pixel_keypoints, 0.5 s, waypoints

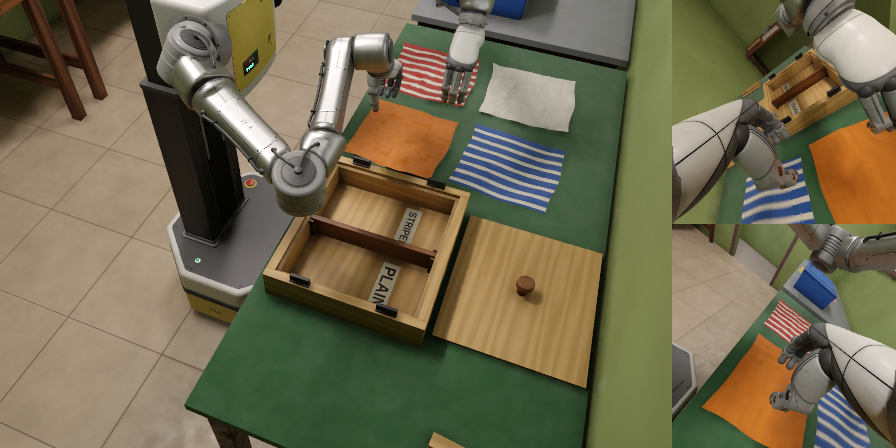R 109 -314 1425, -1 64 77, 42 -70 58, 46, tips 14 20 134, 25 82 135, 6 82 135, -11 82 131. L 275 -323 1365, -1 63 77, 28 -74 61, 50, tips 13 -18 134, 25 -84 135, 6 -84 135, -11 -84 131. Base. Camera 1064, 1 -63 -77

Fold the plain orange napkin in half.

R546250500537324499548300502t500500500i500500500m500500501r500500500 L624245485617295488612325484t500500500m500500500r500500500 B491527500
